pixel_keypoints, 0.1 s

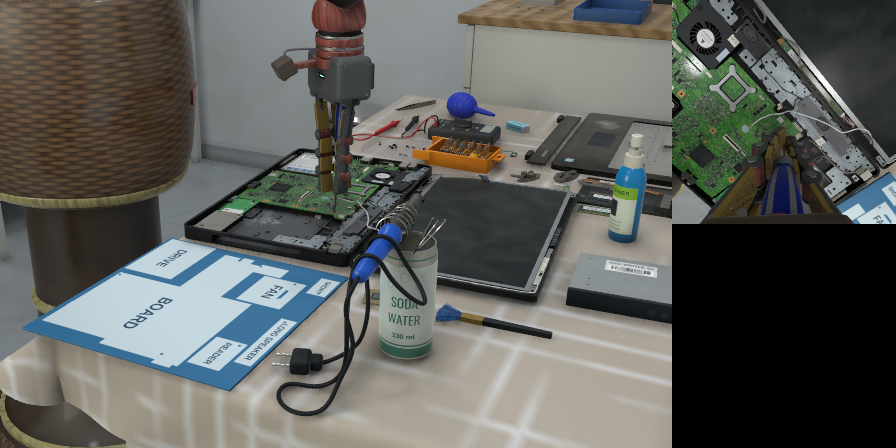R 2 -62 1168, -1 92 39, 48 35 -81, 11. Base. Camera 457, 1 -92 -39

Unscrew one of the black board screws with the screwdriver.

R501309501493431495506435507 B500500500
